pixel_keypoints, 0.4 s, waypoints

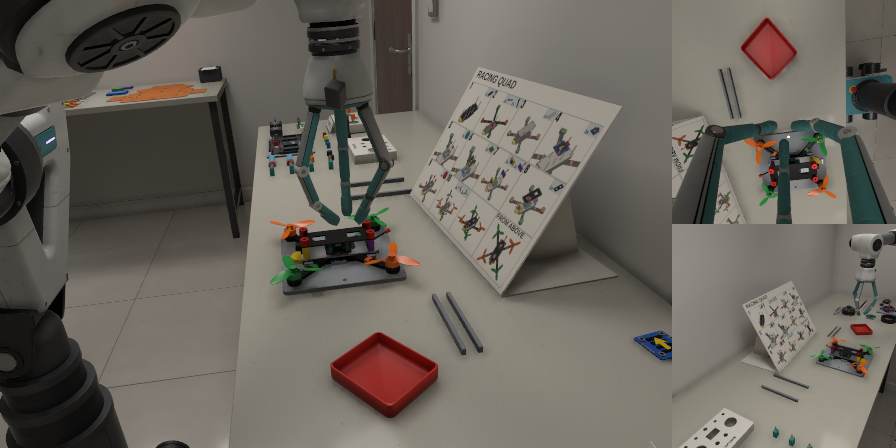R 14 -15 660, 8 90 42, -85 -16 50, 23, tips 0 -18 200, 15 9 200, -15 9 200. Base. Camera 428, -8 -90 -42

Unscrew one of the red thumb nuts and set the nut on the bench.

R503349499525487498494479501t500500500i500500500m499500500 B488606499
